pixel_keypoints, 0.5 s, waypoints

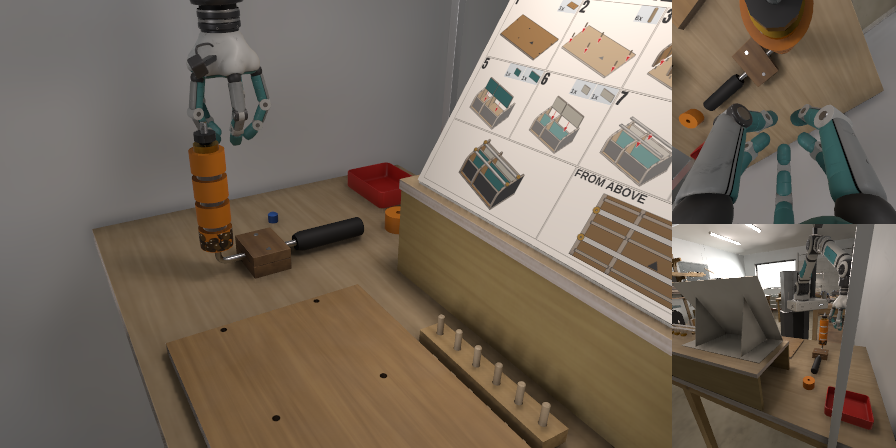R -163 -143 872, 1 89 46, -46 -40 79, 36, tips 0 -26 147, 25 -8 147, 15 21 147, -15 21 147, -25 -8 147. Base. Camera 455, 0 -89 -45

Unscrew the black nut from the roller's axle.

R363193436367332431378315446t500500500i500500500m500500500r499501500l500500500
